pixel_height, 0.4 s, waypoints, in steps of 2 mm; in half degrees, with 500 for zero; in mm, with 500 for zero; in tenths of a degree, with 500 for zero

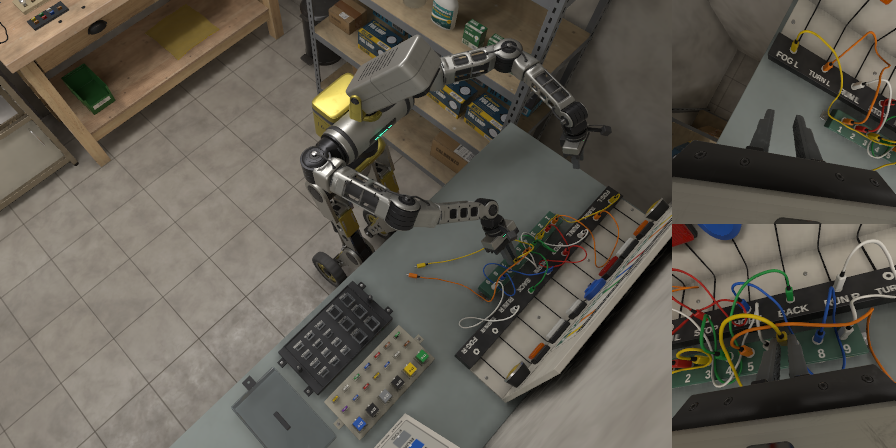R 487 1540 627, 49 71 -50, -71 0 -70, 12. L 724 1457 934, 36 91 -20, -49 0 -87, 28. Base. Camera 2469, -4 89 44, 100 5 0

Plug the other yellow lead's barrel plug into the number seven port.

R507264455500500500488 L577160506 B500500500
